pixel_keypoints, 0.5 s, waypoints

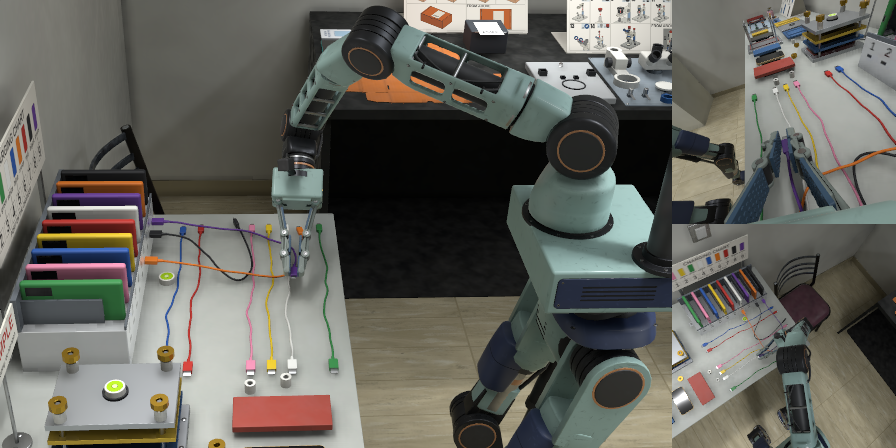R -77 74 1711, -3 94 -35, -100 -3 -2, 12. Base. Camera 1041, 4 -85 -53

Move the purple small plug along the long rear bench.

R462492515472580517462581516
